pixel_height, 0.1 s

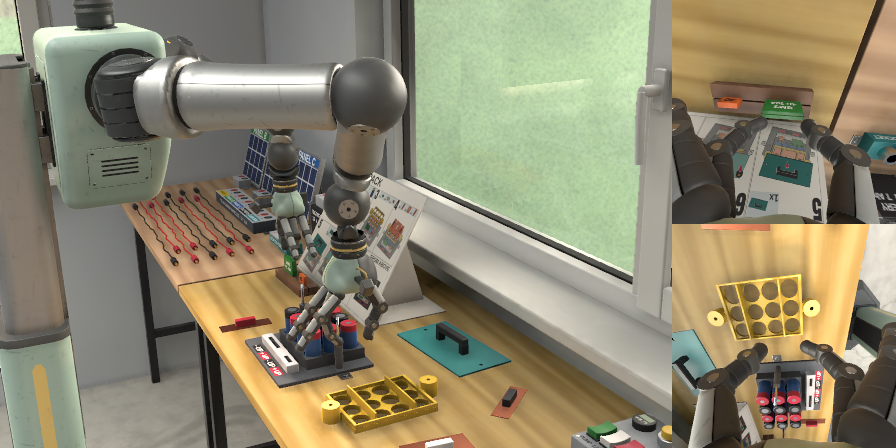R 3 613 1342, 1 100 0, -93 1 -38, 37, tips 0 -28 145, 23 102 129, 0 27 147, -23 102 129. L -142 667 1985, 1 100 0, -42 0 91, 38, tips 0 29 145, 23 -102 129, 0 -27 146, -23 -100 131. Base. Camera 754, -1 29 96, 100 4 0

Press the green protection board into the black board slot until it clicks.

R352333142500500500499t500500500i500500500m500499500r500500500 L289247087500500500499t500500500i500500500m500500500r500497497 B500500500
